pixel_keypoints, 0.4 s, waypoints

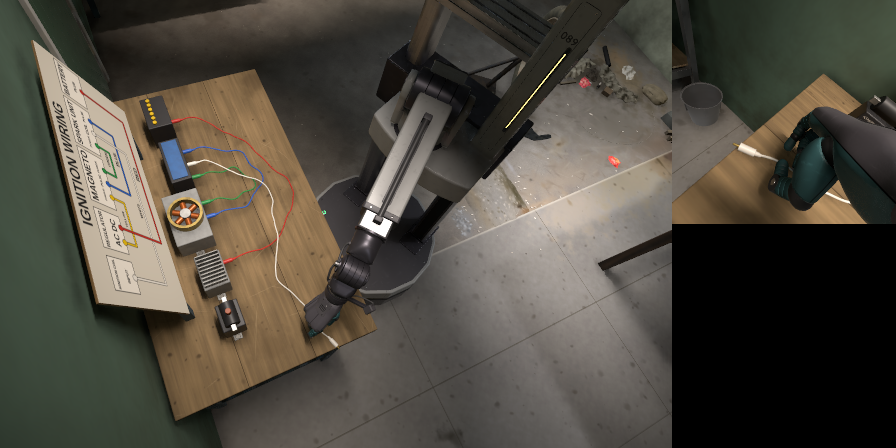R -31 283 1149, 4 47 88, -79 55 -26, 2, tips 17 33 104, 18 63 105, 7 36 87, -8 31 78, -18 33 70. Base. Camera 2019, 14 -40 -91

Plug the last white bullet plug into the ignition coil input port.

R495653511499668508496673510t500500500i500499499m500500500r499499500l500499499 B500500500
